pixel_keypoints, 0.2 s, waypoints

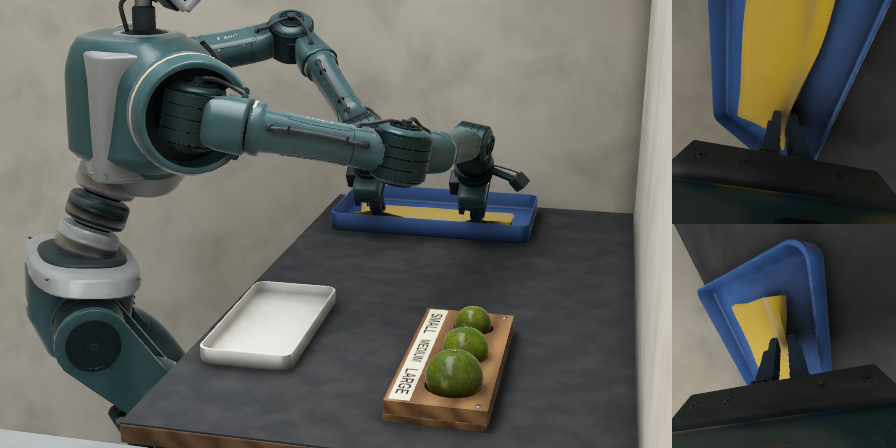R 263 -13 2080, 14 62 77, -21 78 -59, 12. L 81 -28 2125, 15 62 77, -21 78 -59, 10. Base. Camera 606, 0 -96 -28

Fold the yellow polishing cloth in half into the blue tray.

R637426500641477501639501499 L533415500539488499543465501 B500500500
